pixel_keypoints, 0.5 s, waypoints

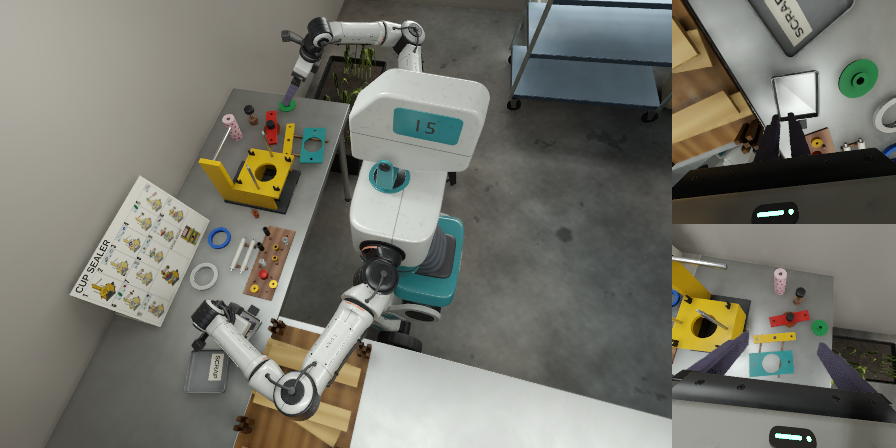R -149 -471 1301, -40 29 87, 27 -87 42, 128. L -269 306 1162, 17 32 93, -86 -42 30, 15. Base. Camera 1209, -9 -45 -89

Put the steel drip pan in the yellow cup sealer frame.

R467261500 L407596526404618510420633503 B500500500
